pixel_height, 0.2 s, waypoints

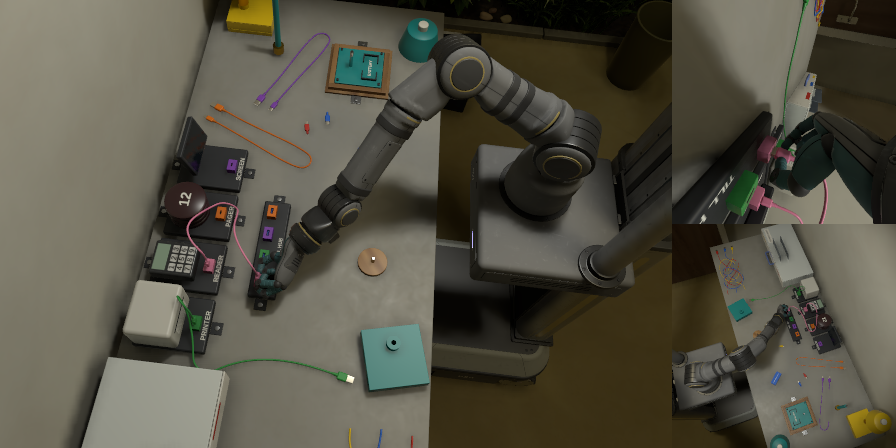R -113 1007 380, -82 57 3, -8 -6 -99, 5, tips 12 27 90, 15 50 92, 5 38 52. Base. Camera 1047, 4 90 44, 100 -4 0

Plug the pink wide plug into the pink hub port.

R254278030500500499495t506523486i506479484m500500500 B500500500
